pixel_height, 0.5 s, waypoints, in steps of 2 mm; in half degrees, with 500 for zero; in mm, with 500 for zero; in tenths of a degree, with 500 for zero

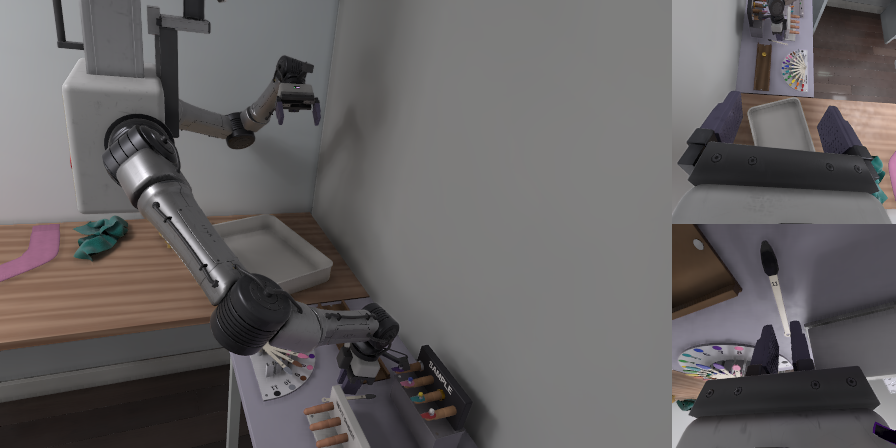R 137 766 735, -21 98 -4, 22 1 -98, 18. L -60 308 1252, 26 60 -76, -95 4 -30, 94. Base. Camera 1614, 6 45 89, 99 -14 0

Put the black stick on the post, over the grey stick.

R342394408 L298117653 B500500500
